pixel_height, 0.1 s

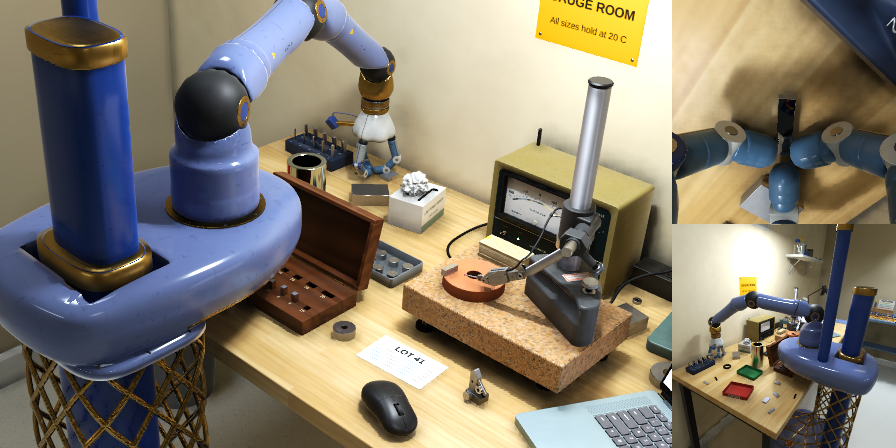R 106 939 1927, 0 100 -1, 58 1 82, 8, tips 0 -13 132, 11 7 133, -9 6 131. Base. Camera 942, 2 48 87, 100 -3 0

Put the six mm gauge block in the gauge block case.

R370173002500500500499t500501499i499498498m499501501 B500500500
